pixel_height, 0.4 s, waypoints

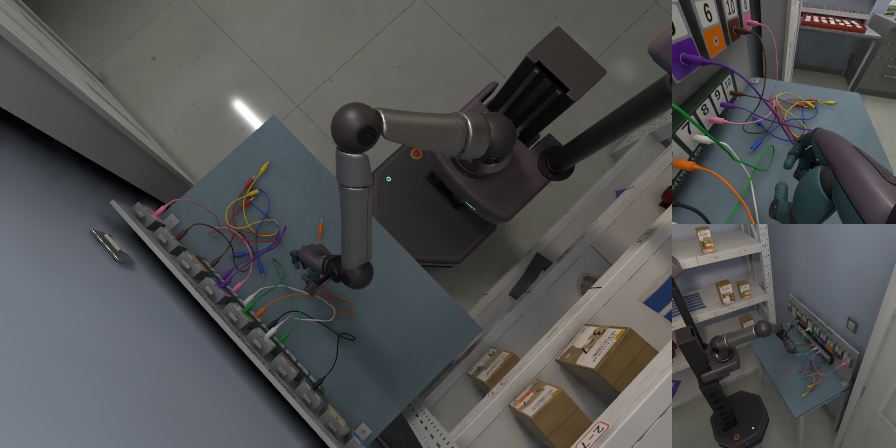R -96 1387 81, -33 87 -36, -56 13 82, 8, tips 18 31 107, 18 64 108, 6 43 74, -10 40 66, -22 39 59. Base. Camera 1497, 0 99 15, 100 0 0

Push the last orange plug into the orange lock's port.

R321247091507563505499t500500500i500500500m500500500r500500500l501500501
